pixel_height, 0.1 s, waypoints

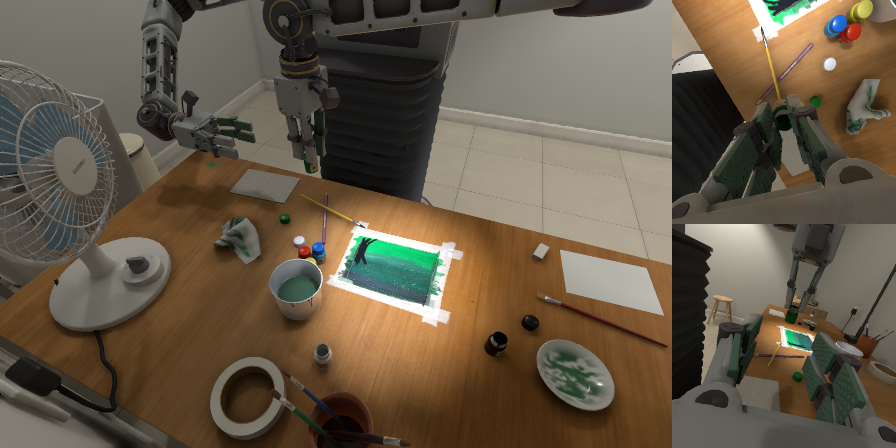R -230 388 650, 92 0 -39, -39 0 -92, 58. L -64 357 556, 1 100 0, -51 0 -86, 17. Camera 525, -2 72 70, 100 3 0

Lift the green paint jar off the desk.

R237138137500500502500 L285137175501499501483
